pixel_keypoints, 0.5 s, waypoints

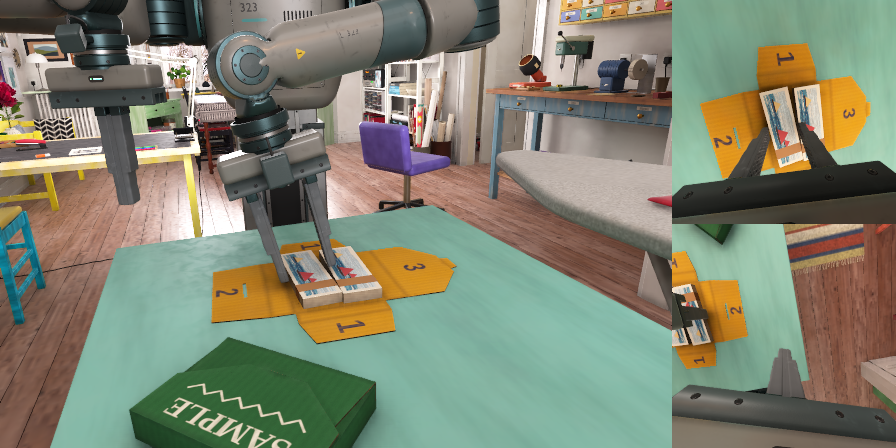R -283 -40 635, 4 94 33, -100 3 4, 0. L -41 52 624, 25 90 36, 94 -32 13, 55. Base. Camera 280, -4 -95 -33

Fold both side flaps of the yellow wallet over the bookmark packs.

R358341588 L479413423529525471465578381 B500500500
